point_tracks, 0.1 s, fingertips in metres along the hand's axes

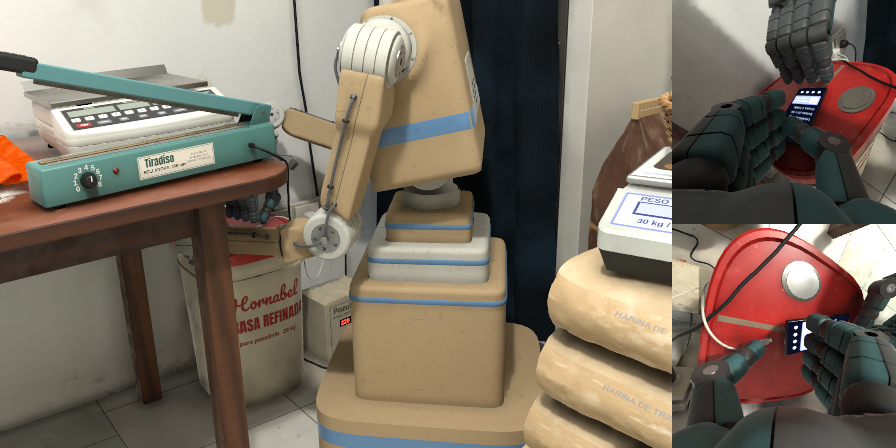R -223 -30 2019, -18 98 2, -56 -9 -82, 57, tips 0 -43 180, 43 40 183, 14 40 183, -14 40 183, -43 40 183. L -309 19 1881, 0 -4 100, 94 35 1, 0, tips 0 10 180, 43 -8 184, 14 -8 184, -14 -8 184, -43 -8 184. Camera 1120, -5 -94 -33
0: (260.3, 168.1, 2.016)
1: (261.5, 213.4, 2.051)
2: (242.8, 210.5, 1.987)
3 thumb: (0.000, -0.043, 0.180)
4 index: (0.043, 0.040, 0.183)
5 middle: (0.014, 0.040, 0.183)
6 ring: (-0.014, 0.040, 0.183)
7 little: (-0.043, 0.040, 0.183)
10: (203.3, 233.2, 1.761)
11: (215.5, 232.1, 1.881)
12: (208.0, 229.3, 1.880)
13 thumb: (0.000, 0.010, 0.180)
14 index: (0.043, -0.008, 0.184)
15 middle: (0.014, -0.008, 0.184)
16 ring: (-0.014, -0.008, 0.184)
17 little: (-0.043, -0.008, 0.184)

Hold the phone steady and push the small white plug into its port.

0: (260.8, 168.6, 2.018)
1: (261.9, 213.8, 2.052)
2: (243.2, 211.0, 1.988)
13 thumb: (0.000, 0.009, 0.179)
14 index: (0.043, -0.007, 0.183)
15 middle: (0.014, -0.007, 0.183)
16 ring: (-0.014, -0.007, 0.183)
17 little: (-0.043, -0.007, 0.183)
